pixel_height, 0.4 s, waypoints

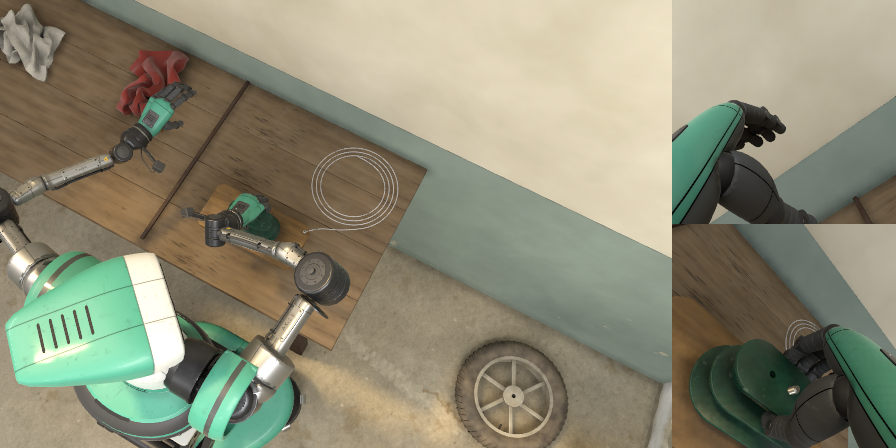R -183 1631 618, 17 99 3, 41 -10 91, 38, tips 15 20 124, 21 74 125, 4 72 125, -13 77 121, -27 76 109. L -367 1556 903, 46 65 61, -39 76 -51, 89, tips 15 5 124, 21 -99 125, 4 -98 125, -13 -99 122, -28 -99 105. Base. Camera 1776, 3 94 34, 100 -3 0

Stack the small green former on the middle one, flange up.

R250215143500500500502t500499500i500501500m500502500r500502500l500501500 L184107219500500500501t500501500i500500500m500500500r500500500l500500500 B500500500
